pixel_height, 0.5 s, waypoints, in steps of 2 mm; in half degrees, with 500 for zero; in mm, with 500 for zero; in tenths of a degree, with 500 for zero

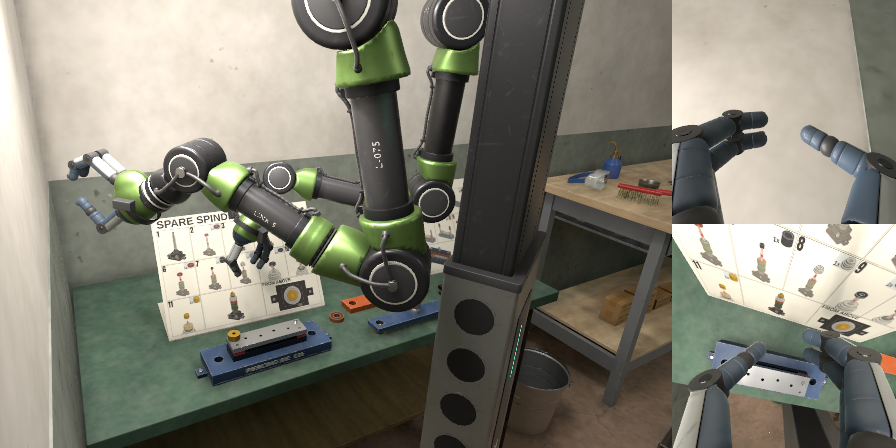R -190 521 1023, -14 96 24, 65 -10 76, 40, tips 0 -29 146, 12 28 147, -12 28 147. L -426 254 764, -97 -4 23, -4 100 1, 32, tips 0 25 129, 12 -24 131, -12 -24 131. Base. Camera 1489, 2 37 93, 100 -4 0

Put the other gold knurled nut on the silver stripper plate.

R279207538553460509501t500500500i500499500m500500500 L075186617500500500501t500500500i500500500m500500500 B500500500
